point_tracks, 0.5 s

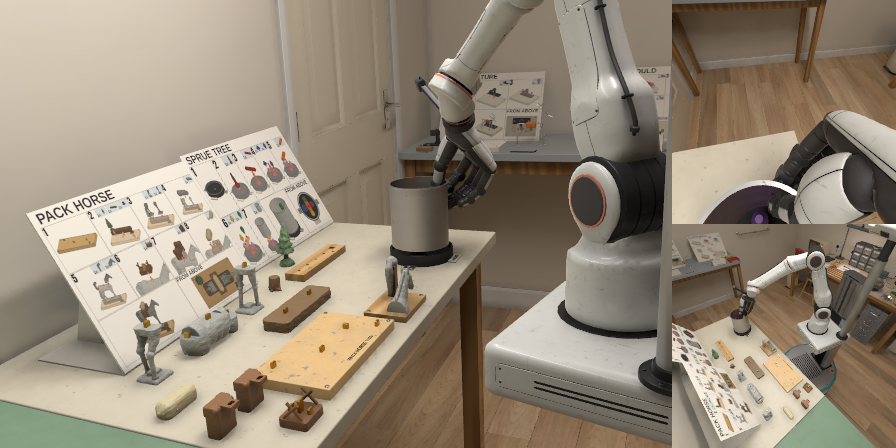R 237 -69 1586, -38 80 46, 83 7 55, 0, tips 21 56 176, 29 74 177, 5 76 178, -17 70 172, -39 74 155. Base. Camera 1341, -8 -96 -27
0: (465.6, 146.5, 1.530)
1: (437.5, 191.6, 1.580)
2: (444.1, 192.5, 1.591)
3: (0.021, 0.056, 0.176)
4: (0.029, 0.074, 0.177)
5: (0.005, 0.076, 0.178)
6: (-0.017, 0.070, 0.172)
7: (-0.039, 0.074, 0.155)
base: (0.000, 0.000, 0.000)

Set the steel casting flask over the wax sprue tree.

0: (468.1, 149.4, 1.531)
1: (438.4, 193.8, 1.580)
2: (444.9, 194.9, 1.591)
3: (0.025, 0.090, 0.161)
4: (0.029, 0.058, 0.170)
5: (0.007, 0.061, 0.170)
6: (-0.017, 0.068, 0.171)
